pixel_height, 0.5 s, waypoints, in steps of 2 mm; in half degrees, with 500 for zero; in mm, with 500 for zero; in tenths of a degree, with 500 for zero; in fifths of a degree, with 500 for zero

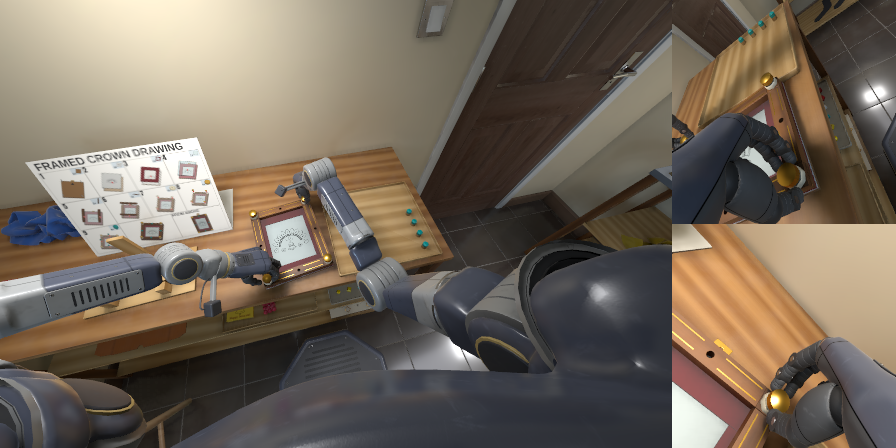R -109 611 501, -1 100 0, -48 -1 88, 17, tips 15 31 124, 24 62 126, 6 63 125, -10 40 60, -21 40 55. L -197 614 210, 0 100 1, -89 0 -46, 24, tips 16 -27 124, 24 -66 125, 5 -67 125, -10 -43 56, -22 -41 51. Base. Head -13 57. Camera 1467, 0 84 54, 100 0 0

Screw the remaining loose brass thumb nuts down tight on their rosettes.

R303196429500550499485t502507498i499495498m500495498r500501497l500501498 L265278427499449499499t500500500i500501500m500501500r500500500l500500500 B500500500 E500500
